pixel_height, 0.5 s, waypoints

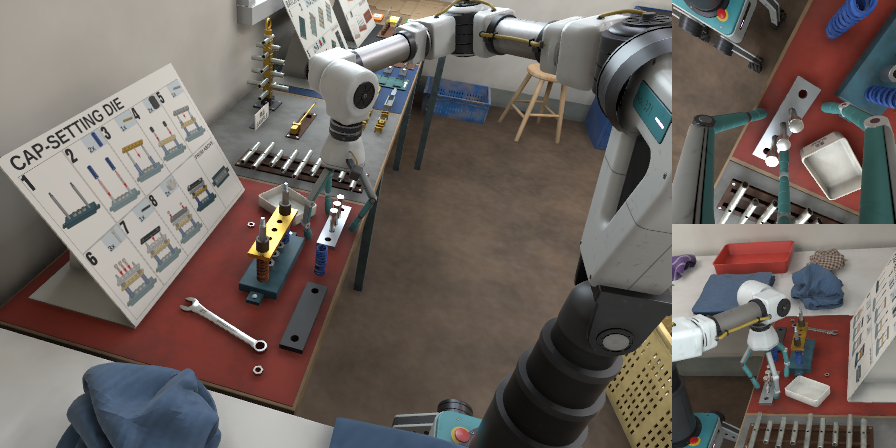R 52 585 782, 0 100 0, -97 0 25, 88, tips 0 -37 199, 55 39 199, -41 24 200. Base. Camera 597, 6 60 80, 100 -9 0

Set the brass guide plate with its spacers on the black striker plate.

R329178131500500500504t500499500i495490500m490506500 B500500500
